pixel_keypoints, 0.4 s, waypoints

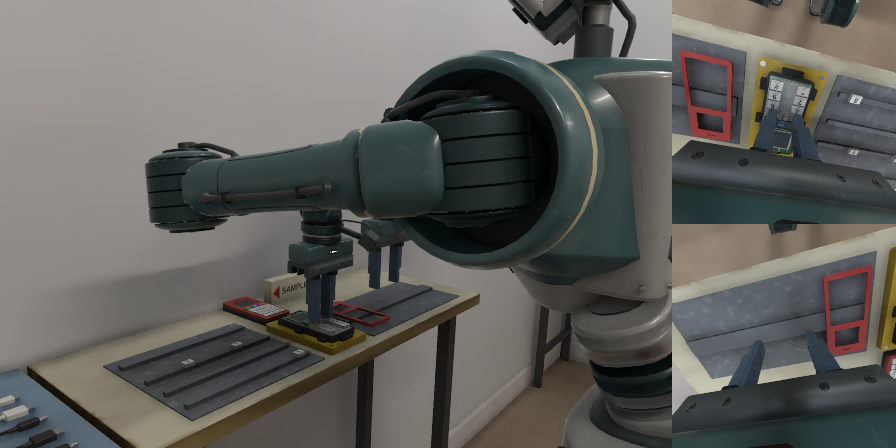R 95 107 1043, -3 99 17, -64 11 -76, 55. L -26 146 886, -2 98 17, -65 12 -75, 21. Base. Camera 341, 2 -98 -17

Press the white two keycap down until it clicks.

R550490500 L479533490469644490486635490 B500500500
